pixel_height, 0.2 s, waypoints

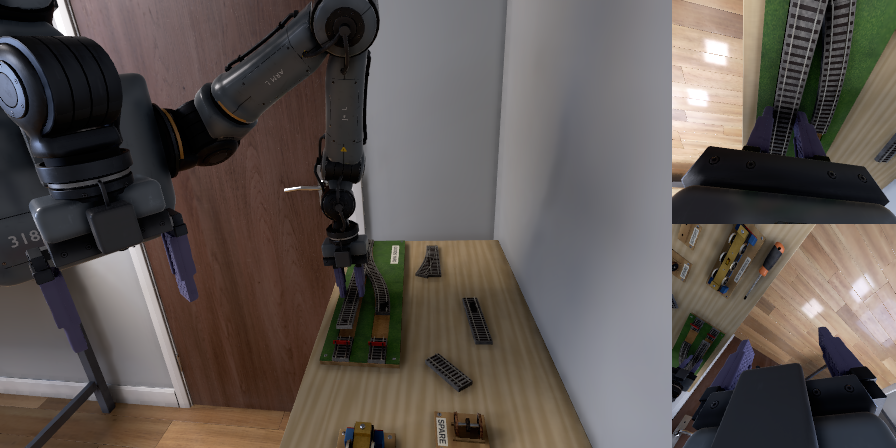R -217 204 330, 0 100 0, -75 0 -67, 94. L -9 473 770, 6 100 -6, 98 -7 -17, 31. Base. Camera 522, -4 37 93, 100 10 0

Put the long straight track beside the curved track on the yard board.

L352290045500500500497 B500500500
